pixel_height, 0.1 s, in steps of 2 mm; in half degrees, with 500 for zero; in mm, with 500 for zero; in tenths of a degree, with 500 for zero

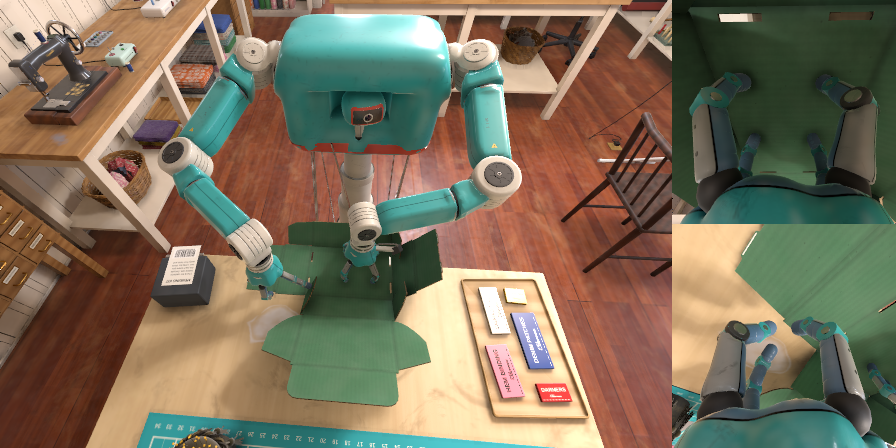R -180 731 334, 1 100 1, 100 -1 -9, 104, tips 0 -20 123, 20 0 123, 0 97 108, -20 0 123. L 50 768 403, 0 100 0, 64 0 -77, 91, tips 0 51 124, 53 0 124, 0 -53 124, -52 0 124. Base. Camera 1683, -2 81 58, 100 2 0

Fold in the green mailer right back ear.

R271286476500500500504t500500500i500500500m500503496r500500500 L360269452500500499499t500503499i498500500m500501500r501500500 B495500500
